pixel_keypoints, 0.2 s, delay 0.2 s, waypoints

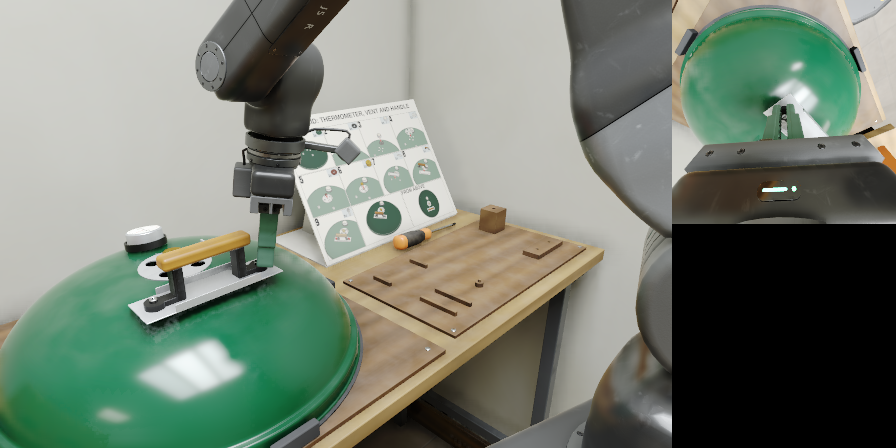R -89 39 618, -13 93 34, 13 35 -93, 7. Camera 410, -2 -93 -36

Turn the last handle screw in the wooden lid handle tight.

R436408494430537504425554493
